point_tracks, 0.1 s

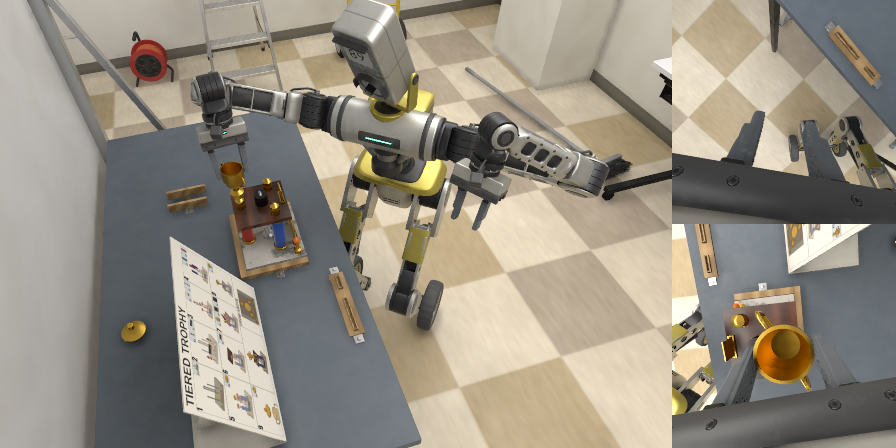R -256 -132 1247, 12 84 53, -92 29 -24, 57. L 285 -12 1109, -16 82 55, -75 -46 47, 42. Base. Camera 1106, -4 -68 -73
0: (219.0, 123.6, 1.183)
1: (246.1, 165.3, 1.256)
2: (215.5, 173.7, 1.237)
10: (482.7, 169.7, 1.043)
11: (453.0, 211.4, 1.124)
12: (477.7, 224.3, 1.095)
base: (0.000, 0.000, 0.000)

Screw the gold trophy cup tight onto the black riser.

0: (236.1, 117.8, 1.198)
1: (260.2, 159.8, 1.270)
2: (234.2, 167.0, 1.254)
